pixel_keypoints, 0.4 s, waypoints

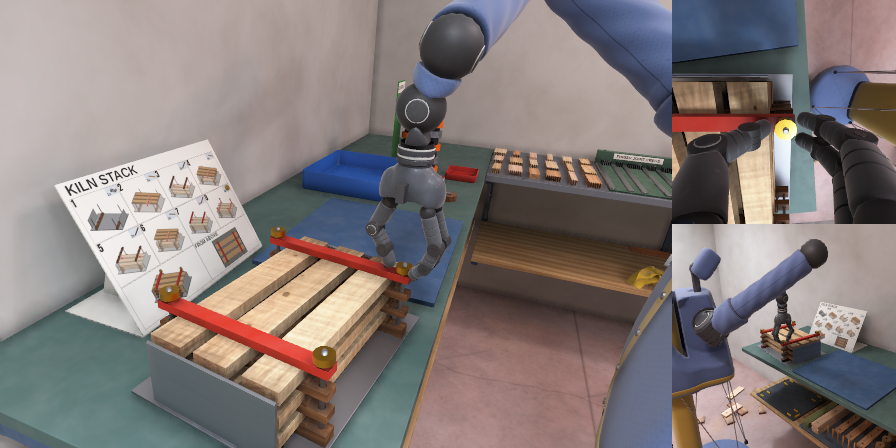R 120 65 792, -4 92 39, 84 24 -48, 32, tips 0 -28 176, 15 27 178, -15 27 178. Base. Camera 1372, 5 -92 -39

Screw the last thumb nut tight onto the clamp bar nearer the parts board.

R575459498552556475580553521t500501500i500501500m500500500 B500500500
